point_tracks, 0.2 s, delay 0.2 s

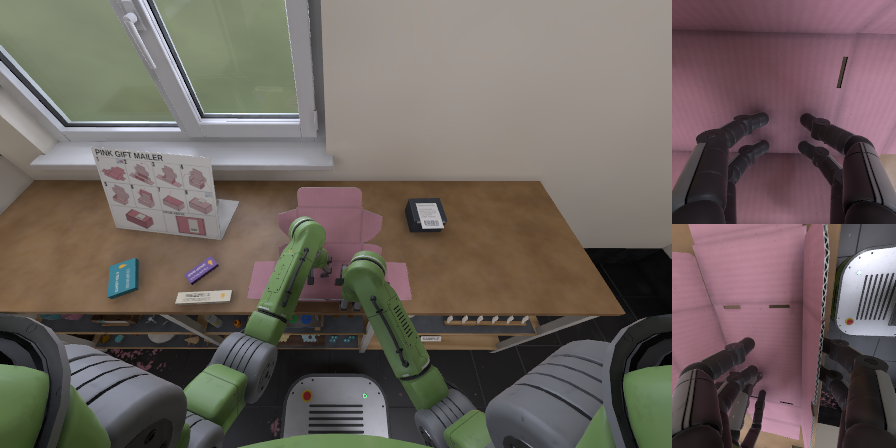R 37 200 781, -11 38 92, -4 92 -38, 64, tips 18 -40 147, 18 40 146, -18 41 147, -18 -40 146. L -71 154 862, 1 51 86, -100 -1 1, 34, tips 19 25 146, 18 -25 146, -18 -25 147, -18 25 147. Base. Head 0 54. Camera 1609, 0 -58 -81
0: (354.2, 282.1, 0.671)
1: (347.4, 274.9, 0.797)
2: (346.7, 302.9, 0.765)
3: (0.018, -0.040, 0.147)
4: (0.018, 0.040, 0.146)
5: (-0.018, 0.041, 0.147)
6: (-0.018, -0.040, 0.146)
10: (310.9, 254.4, 0.759)
11: (306.0, 268.6, 0.863)
12: (322.0, 268.7, 0.862)
13: (0.019, 0.025, 0.146)
14: (0.018, -0.025, 0.146)
15: (-0.018, -0.025, 0.147)
16: (-0.018, 0.025, 0.147)
base: (0.000, 0.000, 0.000)
head: (0.001, 0.949)

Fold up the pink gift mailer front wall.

0: (352.7, 267.5, 0.711)
1: (349.5, 277.8, 0.827)
2: (350.4, 302.4, 0.767)
4: (0.018, 0.041, 0.146)
10: (310.7, 257.0, 0.767)
11: (305.2, 270.6, 0.871)
12: (322.1, 270.8, 0.870)
13: (0.018, 0.023, 0.147)
14: (0.018, -0.030, 0.148)
16: (-0.018, 0.026, 0.146)
